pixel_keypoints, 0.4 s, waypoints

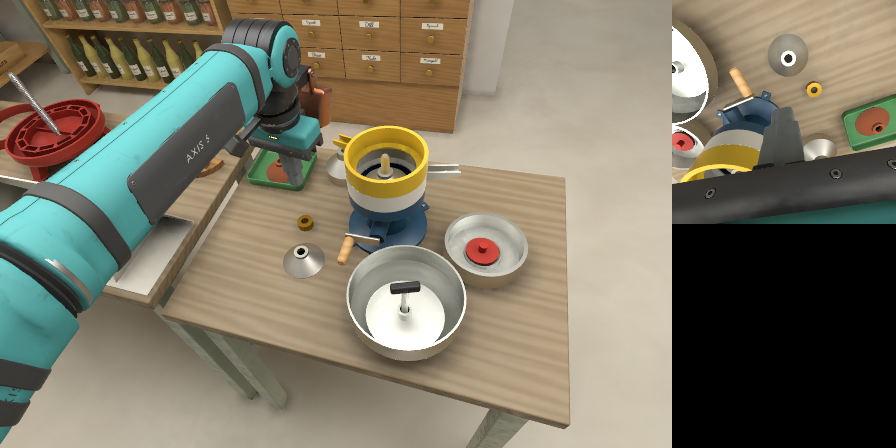R -70 -80 706, 12 62 78, -88 -29 37, 0. Camera 721, -12 -62 -78

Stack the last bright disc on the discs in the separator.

R447461666475528636447513655
